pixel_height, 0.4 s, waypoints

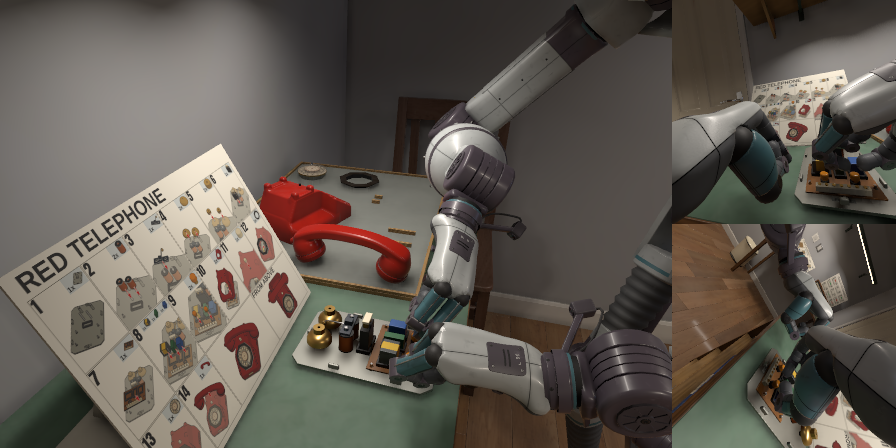R 120 461 580, -48 88 -5, -13 -13 -98, 0, tips 24 43 133, 27 73 135, 9 55 92. L 93 448 475, -58 70 43, 81 57 17, 0, tips 29 -54 100, 26 -59 153, 8 -54 93. Base. Camera 503, 0 44 90, 100 -1 0

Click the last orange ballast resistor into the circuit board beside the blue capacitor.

R412329040499496462499t500506500i500493500m500500500 L404373055501500500500t500498500i499498501m500500500 B500500500
